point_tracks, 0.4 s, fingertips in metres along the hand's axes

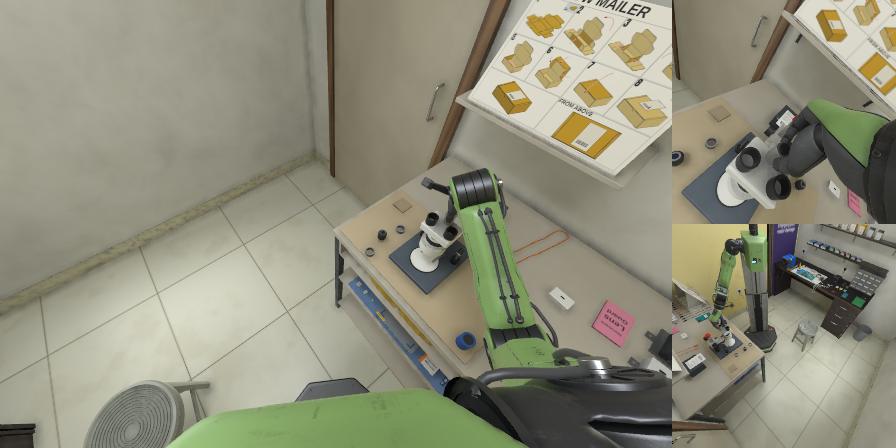R 305 -26 705, 1 57 82, 62 -65 44, 11, tips 15 29 125, 16 64 125, 6 45 70, -10 41 62. Base. Camera 822, 0 -58 -82
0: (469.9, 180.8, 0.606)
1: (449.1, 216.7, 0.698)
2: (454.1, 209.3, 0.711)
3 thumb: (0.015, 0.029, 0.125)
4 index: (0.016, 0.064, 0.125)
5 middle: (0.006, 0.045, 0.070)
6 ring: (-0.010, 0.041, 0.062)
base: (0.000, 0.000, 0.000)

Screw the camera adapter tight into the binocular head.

0: (470.0, 180.7, 0.606)
1: (448.4, 217.5, 0.696)
2: (454.6, 208.4, 0.713)
3 thumb: (0.008, 0.025, 0.125)
4 index: (0.022, 0.069, 0.125)
5 middle: (0.006, 0.045, 0.069)
